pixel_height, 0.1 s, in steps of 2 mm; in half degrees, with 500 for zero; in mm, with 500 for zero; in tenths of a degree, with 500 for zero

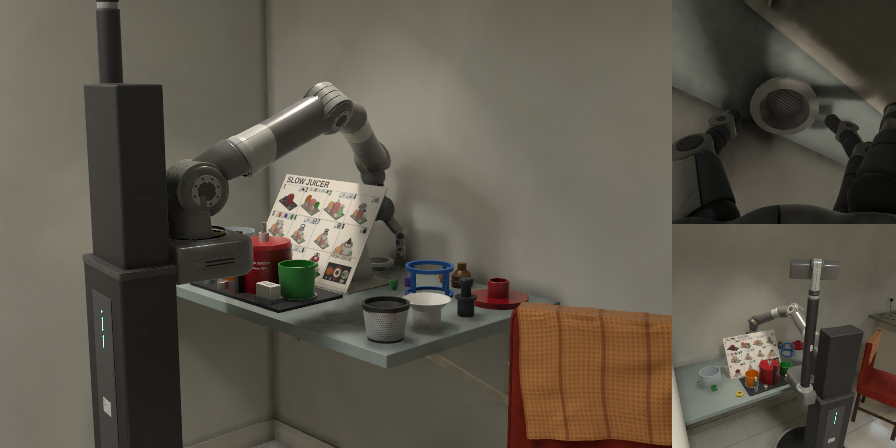R 114 526 2509, 5 98 17, -96 0 30, 116, tips 0 -71 176, 30 125 156, 0 68 178, -30 122 159. Base. Camera 1317, 0 17 98, 100 1 0

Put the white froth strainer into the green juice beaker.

R376255388500500500501t500500500m500500500r500503497 B500500500
